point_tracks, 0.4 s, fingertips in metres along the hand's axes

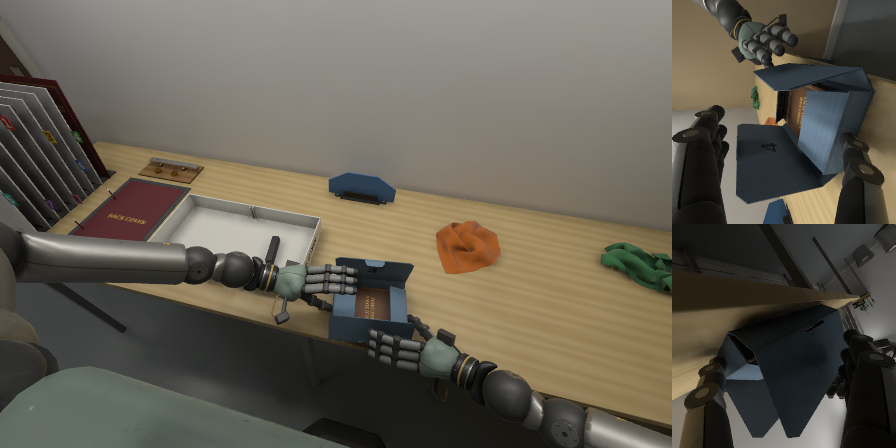R 132 243 646, -69 -21 70, -72 11 -68, 126, tips 0 -76 145, 23 74 147, 0 74 147, -23 73 147. L 4 164 658, 93 28 21, -35 59 73, 126, tips 0 75 145, 23 -74 147, 0 -74 146, -23 -74 147. Base. Camera 699, 0 -66 -76
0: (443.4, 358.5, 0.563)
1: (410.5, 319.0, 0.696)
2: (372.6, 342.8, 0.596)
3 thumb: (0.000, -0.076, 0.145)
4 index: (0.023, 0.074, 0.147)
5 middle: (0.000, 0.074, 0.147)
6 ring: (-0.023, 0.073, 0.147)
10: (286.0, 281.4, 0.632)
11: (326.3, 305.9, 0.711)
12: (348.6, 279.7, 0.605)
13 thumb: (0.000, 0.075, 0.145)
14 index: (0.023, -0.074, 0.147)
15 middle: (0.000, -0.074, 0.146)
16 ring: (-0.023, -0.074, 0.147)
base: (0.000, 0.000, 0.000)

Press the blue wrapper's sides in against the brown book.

0: (441.3, 359.0, 0.563)
1: (408.5, 319.5, 0.693)
2: (372.1, 342.0, 0.601)
3 thumb: (0.000, -0.070, 0.147)
5 middle: (0.000, 0.073, 0.147)
6 ring: (-0.023, 0.074, 0.147)
10: (286.8, 281.5, 0.633)
11: (328.1, 305.2, 0.707)
12: (348.4, 280.5, 0.607)
13 thumb: (0.000, 0.071, 0.147)
15 middle: (0.000, -0.074, 0.147)
